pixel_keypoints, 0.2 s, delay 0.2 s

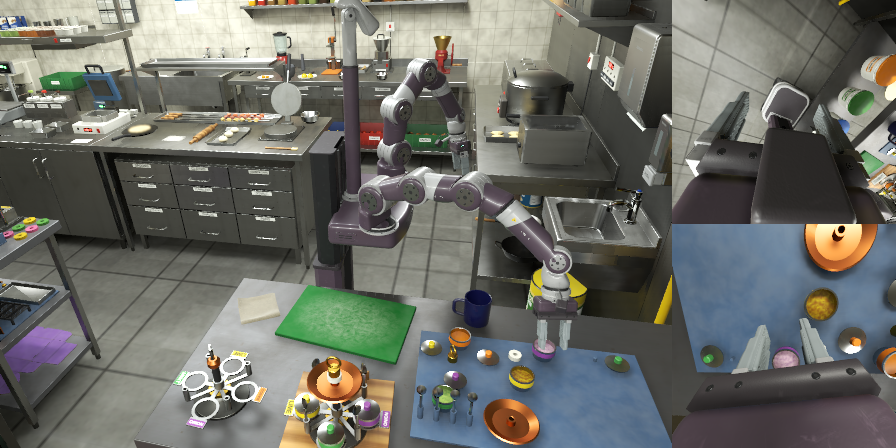R 563 310 1232, 2 99 17, -99 0 10, 43. L 524 -231 1984, 20 91 35, 9 34 -94, 94. Base. Camera 1041, -5 -87 -50

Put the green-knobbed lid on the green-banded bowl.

R716610499726677499700676499 L619375499627421499618412499 B514506500
